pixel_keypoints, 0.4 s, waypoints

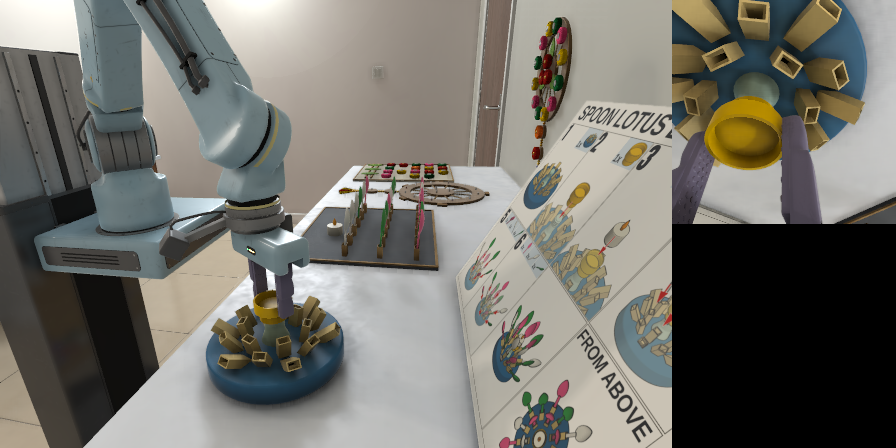R -92 84 470, 4 94 33, -66 -22 71, 44. Camera 315, -4 -94 -33

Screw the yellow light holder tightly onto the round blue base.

R432464513435616505447584519
